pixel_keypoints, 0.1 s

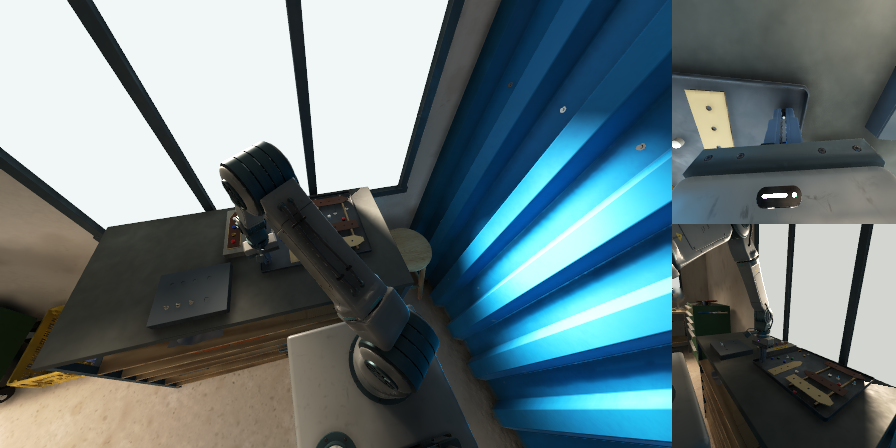R -262 138 858, 0 64 77, -92 31 -26, 5. Base. Camera 770, 0 -64 -77

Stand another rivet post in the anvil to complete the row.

R423524494432550493429552496
